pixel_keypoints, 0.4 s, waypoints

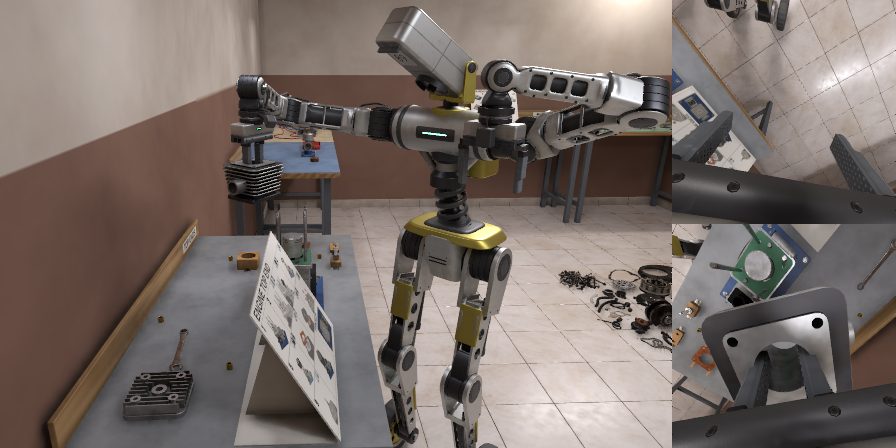R -221 -151 1371, -2 94 33, -57 26 -78, 31. L 314 -86 1049, 0 95 32, 74 21 -64, 110. Base. Camera 1431, 0 -95 -32

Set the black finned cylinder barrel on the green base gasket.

R434344482439409487430415476 L658348500682444500624429500 B500500500
